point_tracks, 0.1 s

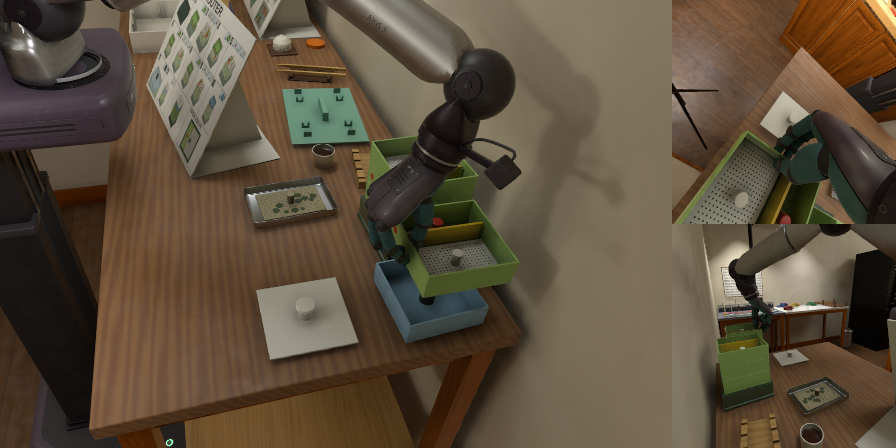R 95 36 683, 19 67 71, -93 35 -8, 0, tips 15 39 124, 23 53 125, 5 53 125, -10 42 56, -22 42 51. Base. Camera 625, 6 -74 -67
0: (396.2, 185.2, 0.597)
1: (412.2, 247.2, 0.684)
2: (398.6, 252.5, 0.682)
3: (0.015, 0.039, 0.124)
4: (0.023, 0.053, 0.125)
5: (0.005, 0.053, 0.125)
6: (-0.010, 0.042, 0.056)
7: (-0.022, 0.042, 0.051)
base: (0.000, 0.000, 0.000)

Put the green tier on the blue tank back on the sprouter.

0: (399.5, 135.4, 0.575)
1: (417.9, 205.0, 0.662)
2: (403.8, 210.6, 0.660)
3: (0.018, 0.062, 0.115)
4: (0.021, 0.044, 0.121)
5: (0.006, 0.043, 0.120)
6: (-0.010, 0.042, 0.057)
